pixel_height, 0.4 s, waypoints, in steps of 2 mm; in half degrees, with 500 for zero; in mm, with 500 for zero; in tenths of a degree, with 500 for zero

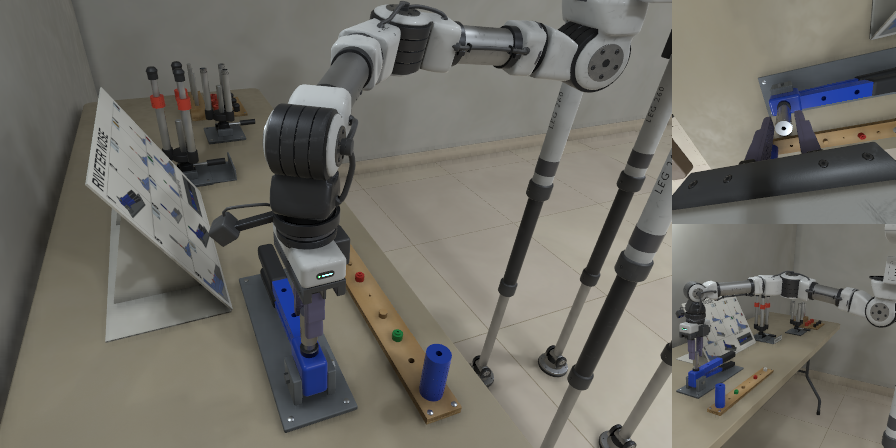R -26 392 394, 0 100 -1, -37 0 93, 30. Base. Camera 1293, 1 55 84, 100 -2 0

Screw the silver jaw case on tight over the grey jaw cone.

R307315451500485500481
